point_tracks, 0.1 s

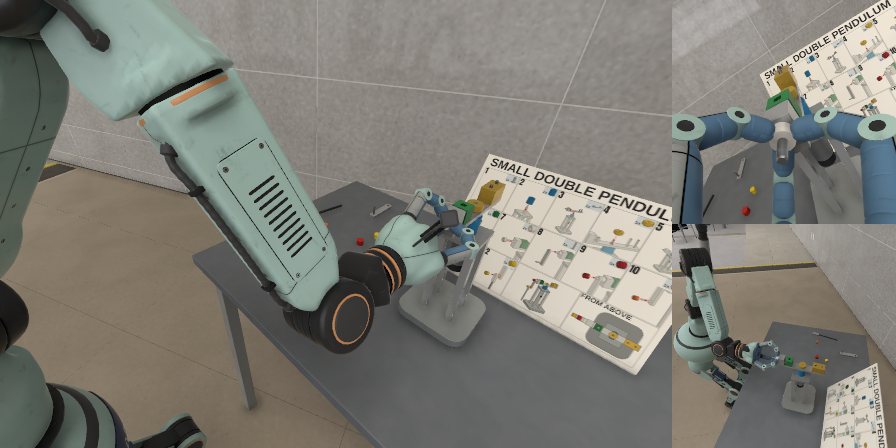R 172 -4 475, 72 -37 59, 31 93 20, 14, tips 0 -17 131, 14 7 132, -12 7 132. Base. Camera 529, 4 -83 -56
0: (401.0, 254.3, 0.404)
1: (445.0, 210.0, 0.471)
2: (450.4, 230.9, 0.478)
3: (0.000, -0.017, 0.131)
4: (0.014, 0.007, 0.132)
5: (-0.012, 0.007, 0.132)
base: (0.000, 0.000, 0.000)

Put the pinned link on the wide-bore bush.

0: (401.1, 254.1, 0.405)
1: (446.2, 214.3, 0.473)
2: (449.3, 226.5, 0.477)
3: (0.000, -0.017, 0.130)
4: (0.013, 0.006, 0.131)
5: (-0.012, 0.006, 0.131)
